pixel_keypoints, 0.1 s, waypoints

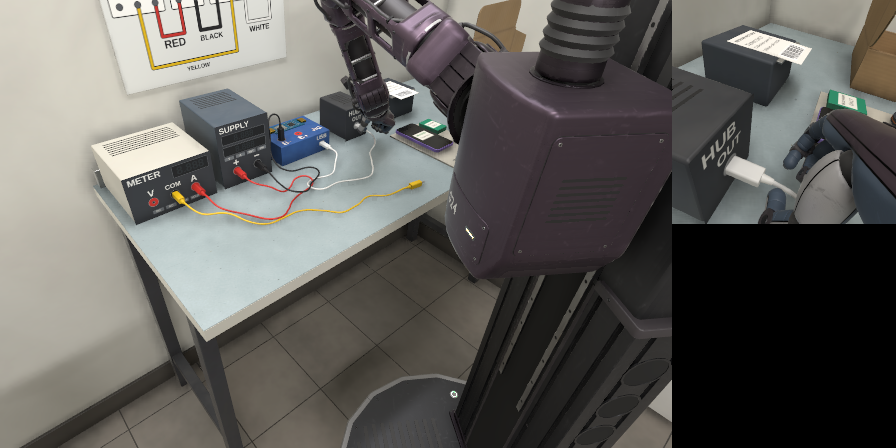R 83 -244 1118, -34 46 82, 76 -37 53, 11, tips 15 23 90, 14 56 91, 6 37 62, -8 34 55, -19 34 48. Base. Camera 1322, 2 -78 -62

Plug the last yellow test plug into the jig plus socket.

R556301475531352479538348476t500500500i500499500m500500500r500500500l500500500 B500500500
